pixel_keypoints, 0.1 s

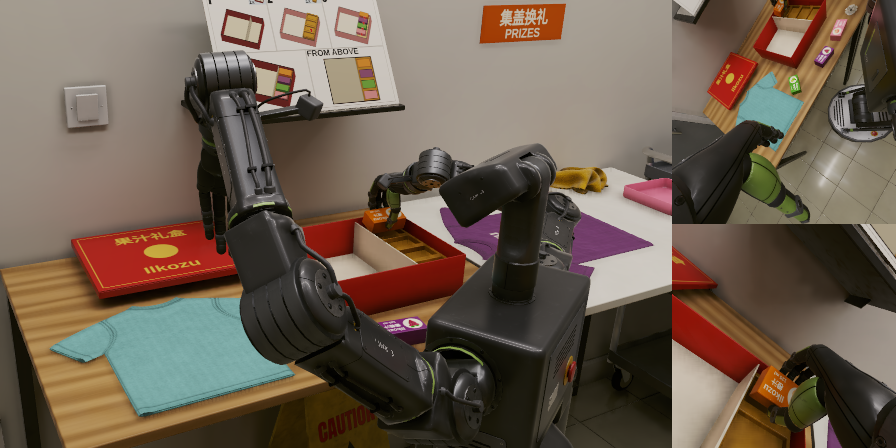R 104 -20 1737, -16 78 61, -48 -60 64, 43, tips 15 16 124, 21 74 126, 4 74 125, -13 73 121, -28 71 109. L -124 30 1001, 0 100 -4, 9 -4 -100, 96, tips 15 12 123, 21 -106 124, 4 -106 125, -13 -107 122, -28 -104 102. Base. Camera 731, 4 -93 -37

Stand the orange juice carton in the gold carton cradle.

R555425502550500504539481499t500508499i500496500m500498500r500498500l500500500 L404396500 B500500500
